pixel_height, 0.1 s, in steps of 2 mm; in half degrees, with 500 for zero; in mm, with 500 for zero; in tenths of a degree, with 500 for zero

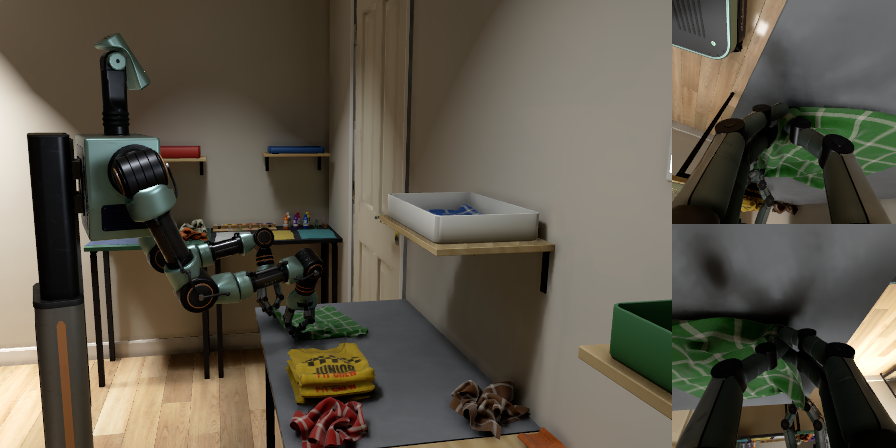R -111 619 1660, -17 93 33, -94 -6 -33, 0, tips 0 -4 144, 12 4 146, -12 3 146. L -200 620 1840, 17 93 -33, 75 9 65, 0, tips 0 4 146, 12 -4 147, -12 -2 147. Base. Camera 1413, 0 18 98, 100 -1 0

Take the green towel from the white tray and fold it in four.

R296329397t500522486i500482490m500482490 L272309396t500474483i500521488m500520488 B500500500
